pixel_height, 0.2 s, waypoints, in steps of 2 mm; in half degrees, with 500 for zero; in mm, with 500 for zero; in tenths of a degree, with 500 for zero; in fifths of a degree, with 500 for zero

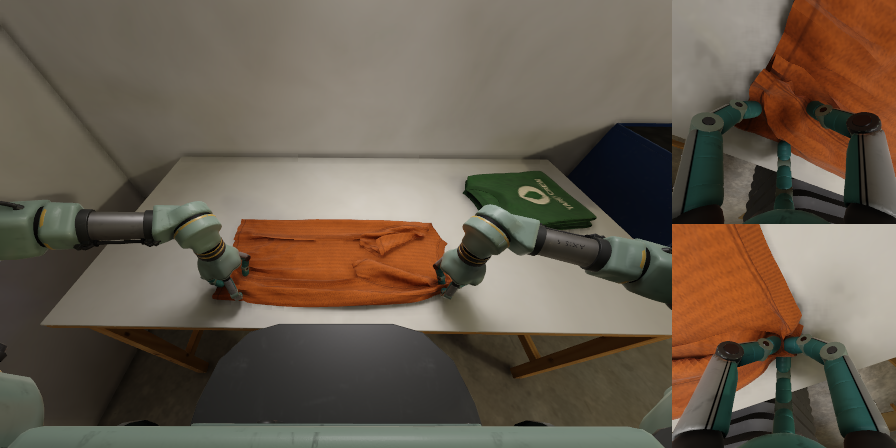R 293 565 281, 0 100 0, 50 0 -86, 5, tips 0 -12 144, 8 3 142, -10 5 143. L -275 568 294, 0 100 0, 49 0 87, 59, tips 0 38 147, 33 -19 146, -33 -19 147. Base. Head 0 48. Camera 1387, 0 74 67, 100 0 0

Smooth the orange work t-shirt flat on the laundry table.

R445286411500500500503t500518489i479489485m522488484 L234284406500500500501t500500500i500500500m500500500 B500500500 E500500
